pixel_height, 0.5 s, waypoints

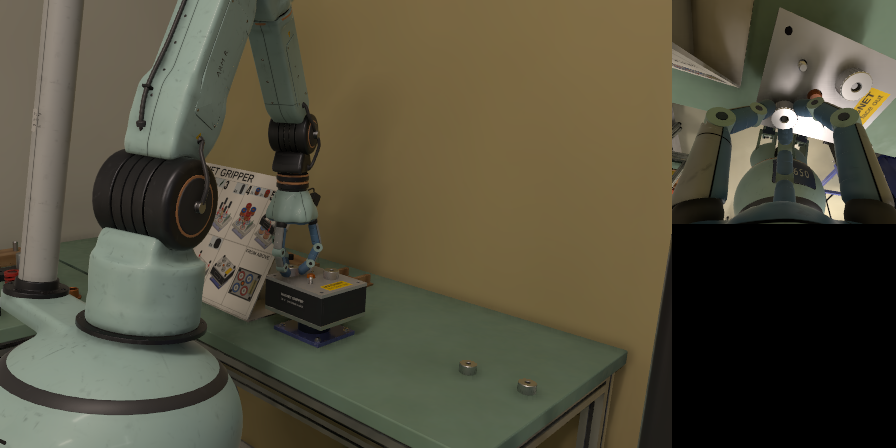R -69 347 1181, 1 100 1, 58 0 -82, 23, tips 0 -19 146, 17 10 146, -17 11 146. Base. Camera 472, 1 22 98, 100 -5 0

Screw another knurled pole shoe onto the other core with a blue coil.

R290266125501585501485t501513494i482494492m516490491 B500500500
